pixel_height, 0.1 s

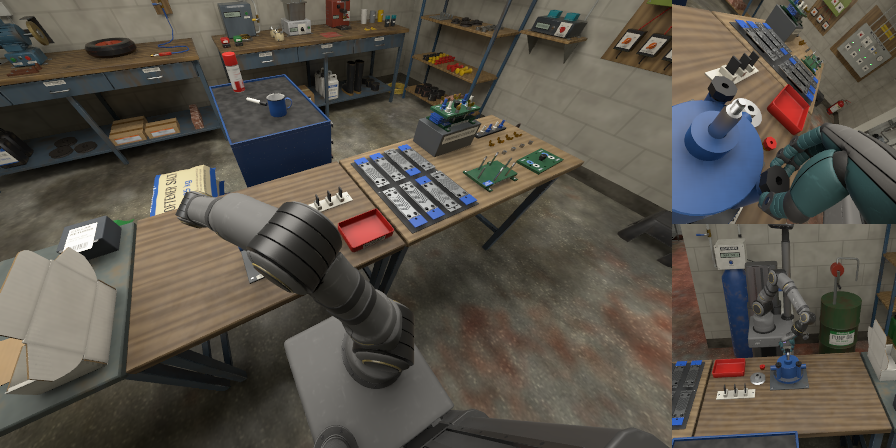R -189 528 364, 0 100 0, 93 0 36, 23, tips 13 19 104, 21 55 106, 5 56 105. Base. Camera 660, 0 78 63, 100 0 0

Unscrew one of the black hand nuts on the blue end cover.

R269240133500429500485t501514497i499492497m500493498 B500500500
